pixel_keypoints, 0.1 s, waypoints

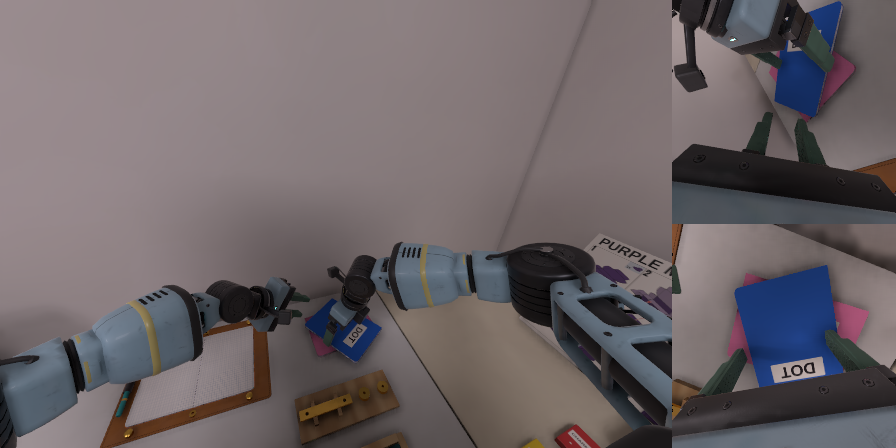R 15 272 667, -22 76 61, 61 -38 69, 110. L -91 211 638, 55 30 77, -46 89 -2, 32. Base. Camera 596, 0 -87 -49

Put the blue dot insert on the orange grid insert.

R516617512489680511518632510 L428618500459635500469608500 B500500500
